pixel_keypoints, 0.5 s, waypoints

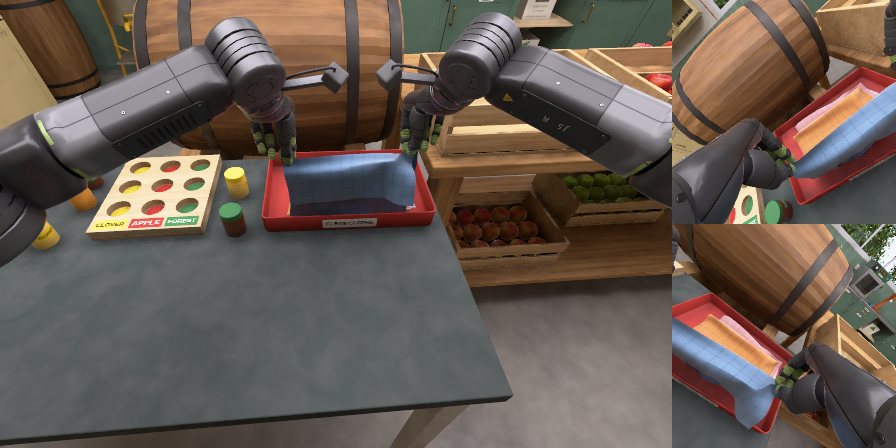R 135 -136 599, -3 69 73, -12 -72 68, 0, tips 15 43 123, 21 56 125, 4 55 125, -13 50 122, -28 52 110. L -86 -123 586, 2 68 73, 3 73 -68, 0, tips 16 -37 125, 23 -51 126, 5 -48 125, -12 -47 122, -28 -49 109. Base. Head -3 42. Camera 512, 0 -68 -73

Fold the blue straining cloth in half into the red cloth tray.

R581293570569390560566381559t504526486i499483493m500492496r500501500l500500500 L444299568452397559453388557t503464483i496520491m500508496r500500500l500499500 B500500500
